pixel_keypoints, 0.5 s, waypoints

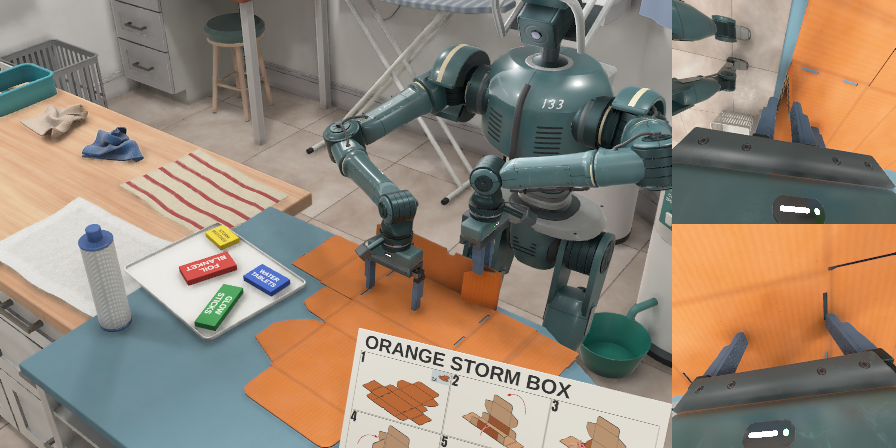R 120 145 1704, -1 86 51, -76 -34 56, 110. L 297 82 1634, 4 84 55, -64 44 -63, 20. Base. Camera 1086, -4 -83 -55

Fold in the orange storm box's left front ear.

R558542507580631509530592508 L666500464658578471665573461 B500500500
